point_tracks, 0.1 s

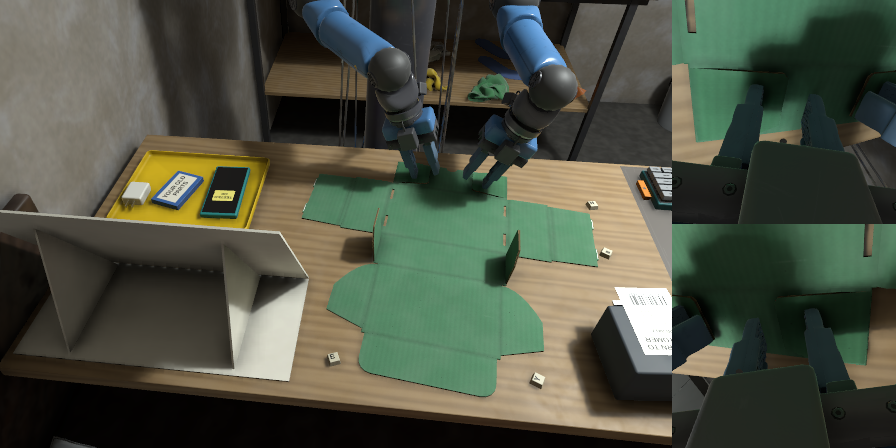R 179 -113 1046, 38 72 58, -90 13 43, 34. L 282 -96 1027, -37 60 71, -90 -42 -11, 34. Base. Camera 683, 0 -71 -70
0: (405.8, 117.5, 0.976)
1: (436.5, 165.0, 1.035)
2: (410.6, 169.5, 1.058)
10: (514.1, 131.2, 0.942)
11: (465.2, 169.0, 1.025)
12: (488.8, 180.8, 1.030)
base: (0.000, 0.000, 0.000)

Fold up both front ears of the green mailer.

0: (408.2, 108.6, 0.961)
1: (436.1, 158.2, 1.023)
2: (409.6, 161.8, 1.045)
10: (515.4, 121.7, 0.928)
11: (468.3, 162.7, 1.012)
12: (492.9, 173.6, 1.016)
